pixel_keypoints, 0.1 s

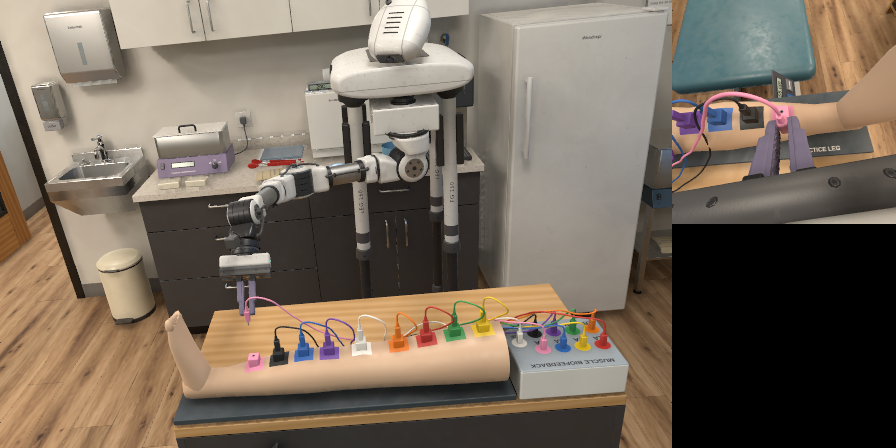R -195 188 1204, 9 94 -32, -99 6 -8, 11. Base. Camera 1712, -9 -90 -42

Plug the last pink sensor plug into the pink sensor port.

R410571486415648476406650478 B500500500
